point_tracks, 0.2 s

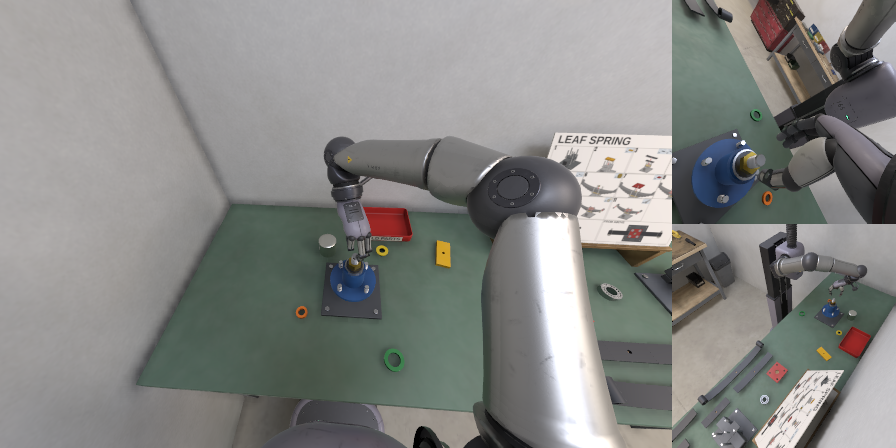R 49 48 514, 0 65 76, 28 73 -63, 43, tips 13 11 105, 20 67 105, 5 67 105, -9 34 55. Base. Head 4 49. Camera 645, 0 -66 -75
0: (361.2, 207.2, 0.423)
1: (352.1, 233.7, 0.534)
2: (361.3, 255.3, 0.494)
3: (0.013, 0.011, 0.105)
4: (0.020, 0.067, 0.105)
5: (0.005, 0.067, 0.105)
6: (-0.009, 0.034, 0.055)
base: (0.000, 0.000, 0.000)
head: (0.075, 0.849)

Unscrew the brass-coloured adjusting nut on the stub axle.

0: (360.2, 208.2, 0.425)
1: (360.0, 235.2, 0.535)
2: (351.3, 255.9, 0.496)
